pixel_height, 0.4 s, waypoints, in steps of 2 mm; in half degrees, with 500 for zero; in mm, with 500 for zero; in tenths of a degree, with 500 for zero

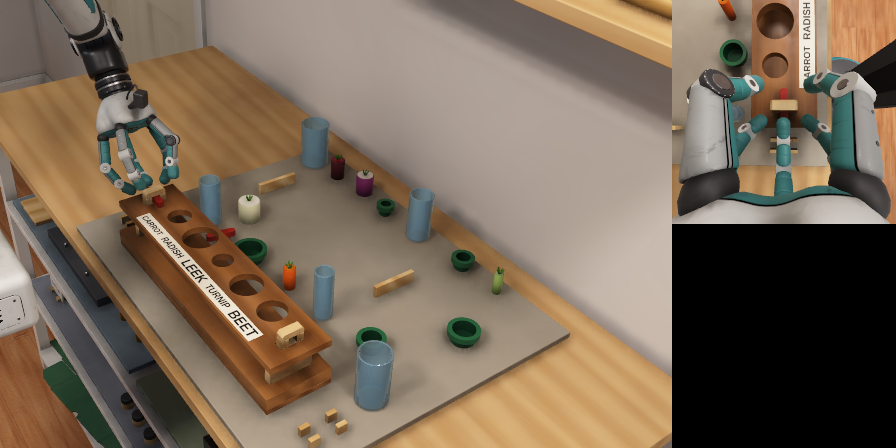R -283 744 1161, 37 79 -50, -85 50 17, 44, tips 0 -49 147, 46 -15 147, 18 25 147, -6 7 141, -29 -10 146. Base. Camera 1729, 2 58 82, 100 -4 0

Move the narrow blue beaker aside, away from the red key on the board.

R147168503500500500499t500500500i500500500m500500500r500500500l500500500 B500500500
